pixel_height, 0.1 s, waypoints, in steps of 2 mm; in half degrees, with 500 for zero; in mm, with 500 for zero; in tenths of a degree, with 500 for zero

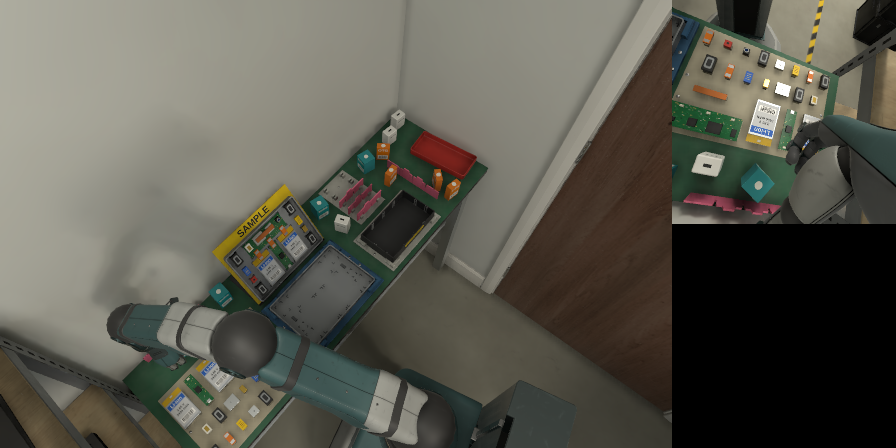R -453 1154 335, -22 80 56, 30 60 -74, 63, tips 15 -12 123, 23 65 96, 5 67 101. Base. Camera 2134, -4 87 49, 100 5 0

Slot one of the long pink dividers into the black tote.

R177343466500501500501t500500500i500500500m500500500 B500500500
